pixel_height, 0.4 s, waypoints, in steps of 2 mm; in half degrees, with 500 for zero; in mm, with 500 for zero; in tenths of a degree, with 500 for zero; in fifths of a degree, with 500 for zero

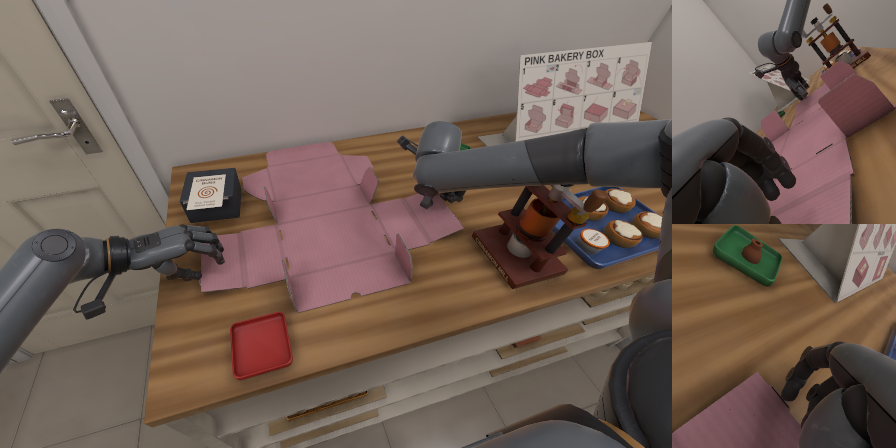R 252 535 568, -10 99 -6, 83 11 55, 28, tips 17 16 107, 27 78 109, 6 43 75, -13 40 67. L -258 512 363, 39 89 24, -76 46 -45, 41, tips 16 -16 124, 26 -73 125, 6 -73 124, -15 -74 121. Base. Head -17 47. Camera 1420, 0 73 68, 100 0 0

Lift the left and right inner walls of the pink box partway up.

R433194456501499499497t500500500i499493499m500500500r500500500 L210253468499500503486t502489498i500500500m500500500r500500500 B500500500 E500500
